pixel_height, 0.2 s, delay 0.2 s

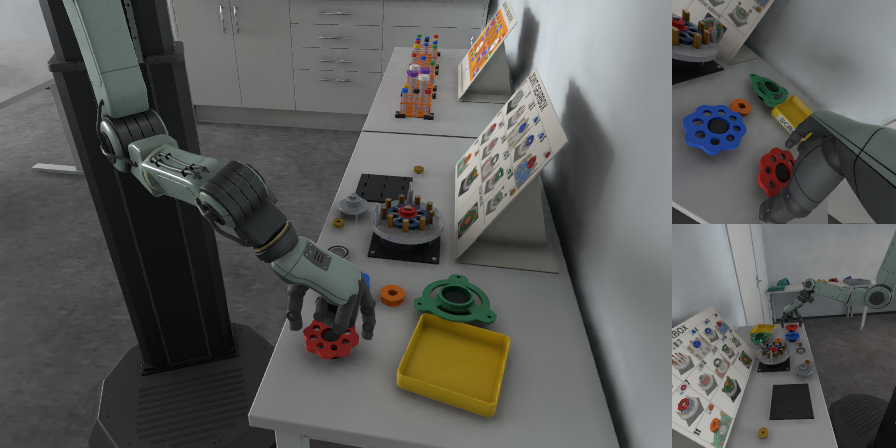R -16 558 575, 0 100 -2, 98 0 -19, 64, tips 20 0 149, 19 112 150, 8 53 77, -14 51 69. Base. Camera 603, -1 54 84, 100 2 0

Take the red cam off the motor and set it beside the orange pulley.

R331315065502500500505t500497500i500504500m500499512r500498510 B500500500
